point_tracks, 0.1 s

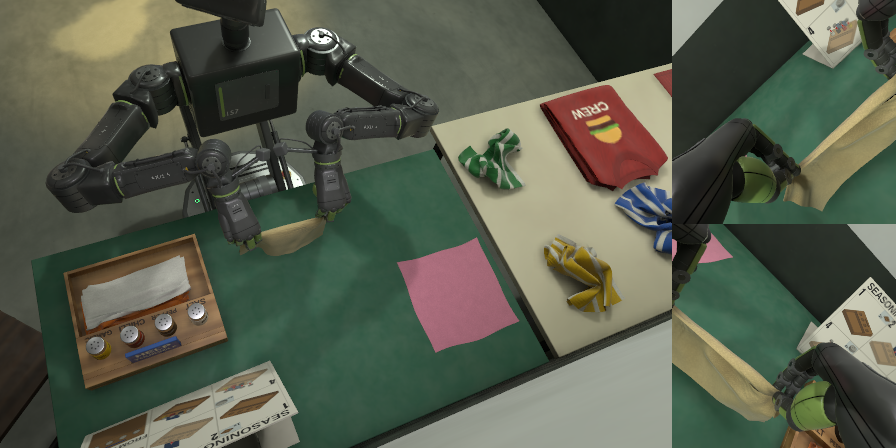R -203 30 1143, -12 44 89, 51 80 -32, 0, tips 18 47 121, 23 59 126, 6 54 124, -10 42 56, -22 42 51. L -33 -27 1193, -11 44 89, -26 -88 40, 0, tips 16 -49 122, 26 -48 125, 6 -48 123, -10 -43 56, -22 -42 51. Base. Camera 1216, 11 -44 -89
0: (244.8, 212.3, 1.036)
1: (245.2, 232.5, 1.146)
2: (249.1, 239.5, 1.140)
3: (0.018, 0.047, 0.121)
4: (0.023, 0.059, 0.126)
5: (0.006, 0.054, 0.124)
6: (-0.010, 0.042, 0.056)
7: (-0.022, 0.042, 0.051)
10: (326.1, 186.5, 1.086)
11: (320.4, 208.1, 1.197)
12: (322.4, 215.3, 1.189)
13: (0.016, -0.049, 0.122)
14: (0.026, -0.048, 0.125)
15: (0.006, -0.048, 0.123)
16: (-0.010, -0.043, 0.056)
17: (-0.022, -0.042, 0.051)
base: (0.000, 0.000, 0.000)

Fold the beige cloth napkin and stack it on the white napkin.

0: (244.3, 212.7, 1.036)
1: (244.8, 232.8, 1.146)
2: (248.8, 239.9, 1.140)
3: (0.017, 0.055, 0.117)
4: (0.022, 0.048, 0.122)
5: (0.005, 0.049, 0.121)
10: (325.7, 186.8, 1.086)
11: (320.1, 208.4, 1.197)
12: (322.2, 215.6, 1.188)
13: (0.017, -0.060, 0.117)
14: (0.020, -0.037, 0.121)
15: (0.006, -0.044, 0.120)
17: (-0.021, -0.041, 0.051)
base: (-0.015, -0.052, 0.000)
